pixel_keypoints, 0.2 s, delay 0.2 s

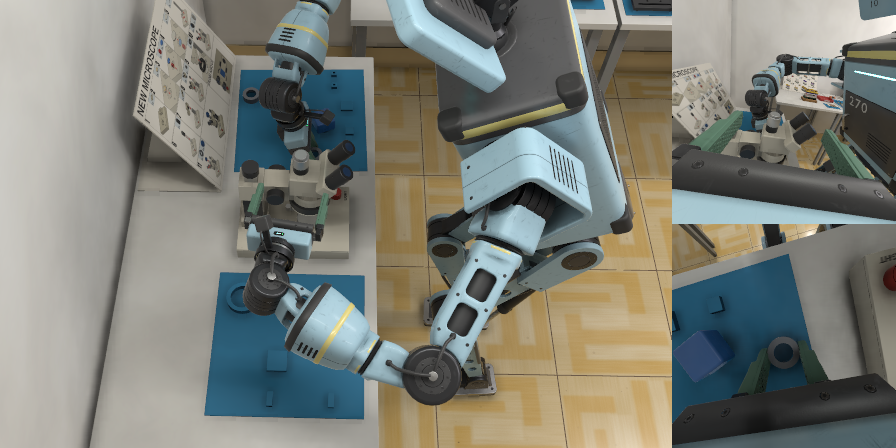R -55 -164 1976, 31 53 79, -2 84 -55, 39. L -80 -51 1560, 18 -78 60, 98 16 -9, 110. Base. Camera 1585, 1 -55 -84

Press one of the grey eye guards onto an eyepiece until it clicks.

R457312462475358459475369470 L441534500 B500500500
